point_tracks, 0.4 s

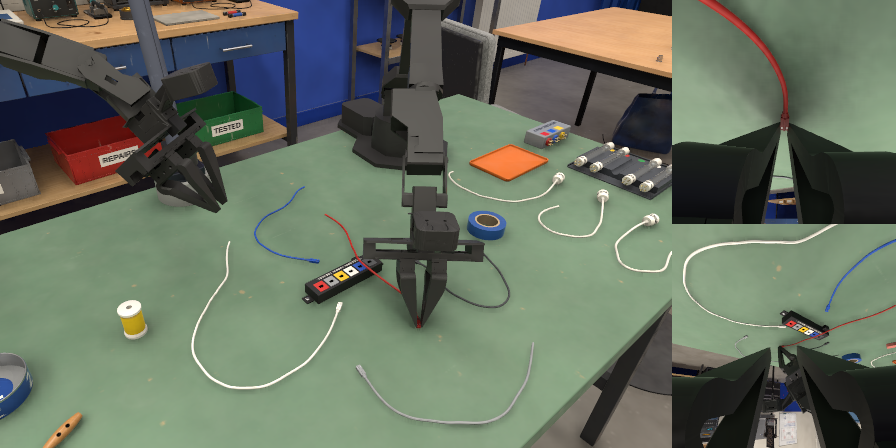R -152 -32 619, 64 71 29, 19 -51 84, 20. L 108 122 631, -2 100 6, 100 2 -2, 5. Camera 1268, 1 -83 -56
0: (145.0, 125.3, 0.585)
1: (209.4, 205.5, 0.602)
2: (222.1, 190.7, 0.636)
10: (421.3, 224.9, 0.625)
11: (428.0, 317.4, 0.631)
12: (408.5, 316.8, 0.632)

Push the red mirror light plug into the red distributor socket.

0: (191.3, 122.9, 0.614)
1: (250.9, 199.8, 0.632)
2: (261.0, 185.8, 0.666)
10: (423.4, 209.2, 0.605)
11: (427.4, 305.4, 0.608)
12: (411.6, 305.0, 0.607)
